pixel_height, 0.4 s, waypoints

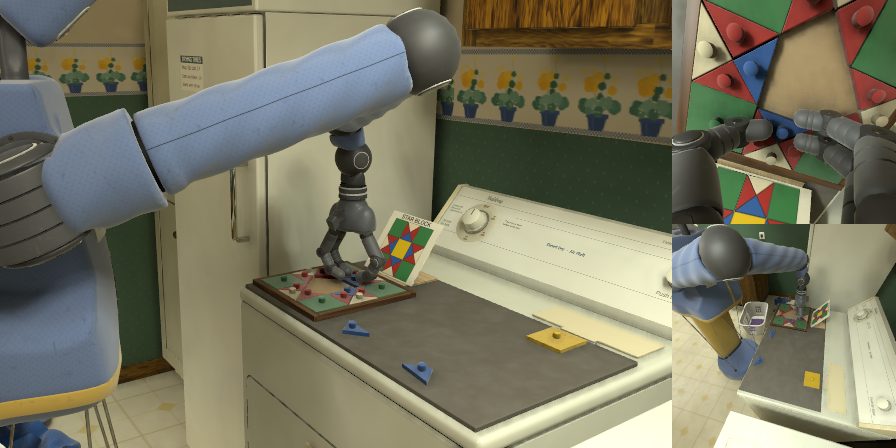R 39 494 1430, 0 100 1, -79 0 62, 23, tips 0 -24 159, 15 20 160, -15 23 161. Base. Camera 523, 0 25 97, 100 -1 0

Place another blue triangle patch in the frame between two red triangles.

R351269054500501500501t500500500i500501500m500501499 B500500500
